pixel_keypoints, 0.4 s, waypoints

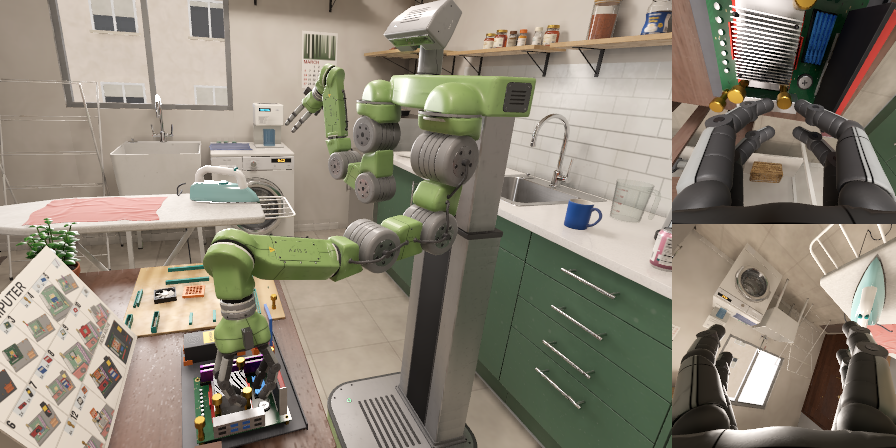R -134 -423 1601, -48 34 81, -56 60 -58, 126, tips 18 -74 147, 18 74 147, -18 74 147, -18 -74 147. L -156 301 726, 8 98 19, 88 -16 45, 22, tips 18 19 146, 18 -19 147, -18 -19 146, -18 19 147. Base. Camera 1381, 4 -94 -34

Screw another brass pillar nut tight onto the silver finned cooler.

R479314500t500500500m500500500r500500500 L404657492423725533415753499t500500500i500500500m500500500r500500500 B500500500
